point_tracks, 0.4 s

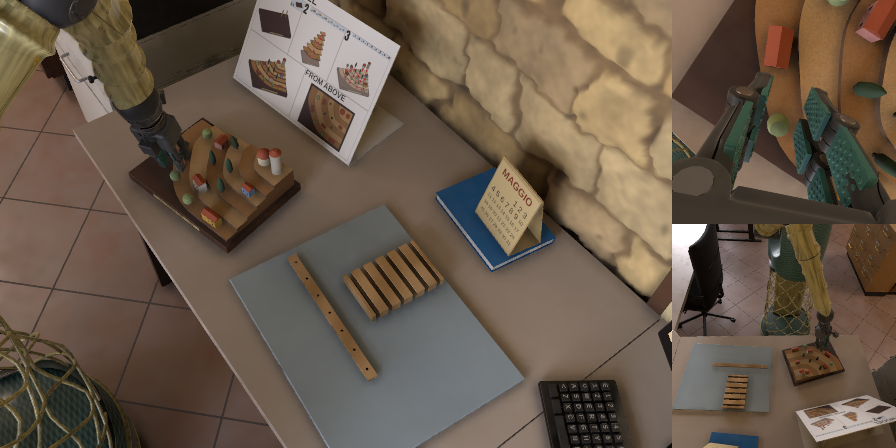R -351 -147 1495, 9 37 92, 95 26 -20, 31. Base. Camera 1217, 0 -59 -81
0: (154.8, 127.7, 1.385)
1: (162.6, 152.6, 1.500)
2: (183.7, 158.3, 1.490)
base: (0.000, 0.000, 0.000)

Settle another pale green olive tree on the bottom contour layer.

0: (153.4, 137.2, 1.380)
1: (162.3, 156.2, 1.499)
2: (183.5, 162.1, 1.490)
